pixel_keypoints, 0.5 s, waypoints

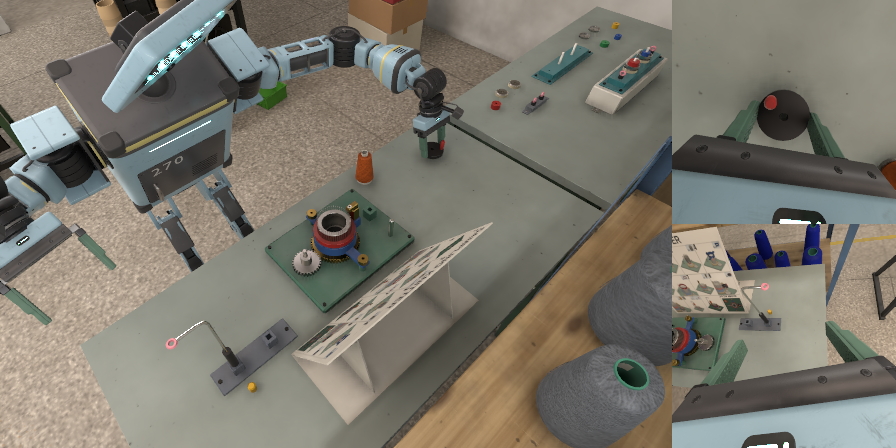R -425 108 669, 60 74 29, -58 66 -48, 110. L 303 -238 1275, 19 74 65, -76 53 -37, 67. Base. Camera 1750, -4 -62 -78

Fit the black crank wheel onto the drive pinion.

R183516500 L598290428588357435608343427 B500500500
